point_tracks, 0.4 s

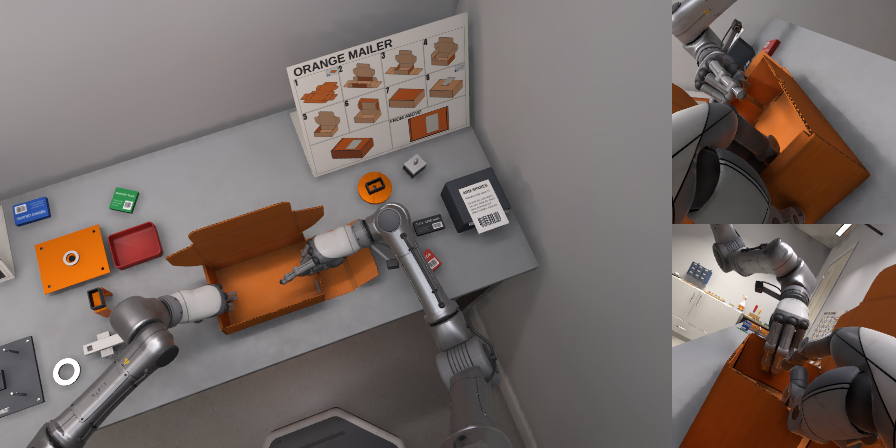R -65 113 1310, -53 53 66, -79 -1 -62, 0, tips 27 85 102, 31 119 131, 6 44 69, -10 41 63. L -263 181 1289, 4 8 100, -95 32 1, 7, tips 17 -39 132, 26 -62 134, 7 -62 133, -11 -46 62. Base. Camera 2099, 0 -32 -95
0: (334.2, 245.8, 1.231)
1: (310.1, 272.4, 1.316)
2: (302.9, 272.7, 1.304)
3: (0.027, 0.085, 0.102)
4: (0.031, 0.119, 0.131)
5: (0.006, 0.044, 0.069)
6: (-0.010, 0.041, 0.063)
10: (203.5, 307.2, 1.169)
11: (211.9, 305.8, 1.289)
12: (223.4, 301.9, 1.288)
13: (0.017, -0.039, 0.132)
14: (0.026, -0.062, 0.134)
15: (0.007, -0.062, 0.133)
16: (-0.011, -0.046, 0.062)
base: (0.000, 0.000, 0.000)

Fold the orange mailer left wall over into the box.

0: (334.1, 246.9, 1.240)
1: (309.9, 273.9, 1.324)
2: (302.8, 274.2, 1.312)
3: (0.026, 0.081, 0.106)
4: (0.031, 0.119, 0.132)
5: (0.006, 0.043, 0.069)
6: (-0.011, 0.040, 0.065)
10: (202.0, 309.1, 1.180)
11: (213.5, 306.8, 1.300)
12: (221.9, 304.0, 1.299)
13: (0.013, -0.065, 0.121)
14: (0.023, -0.046, 0.127)
15: (0.006, -0.046, 0.124)
16: (-0.011, -0.047, 0.061)
